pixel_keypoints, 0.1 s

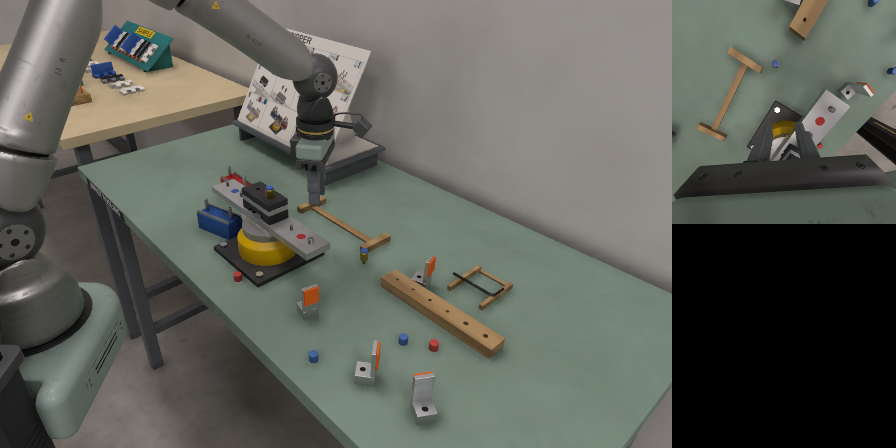R -37 -59 985, 0 85 53, -20 51 -83, 32. Base. Camera 1433, 0 -85 -53

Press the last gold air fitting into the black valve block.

R505400519506475518503494518 B500500500
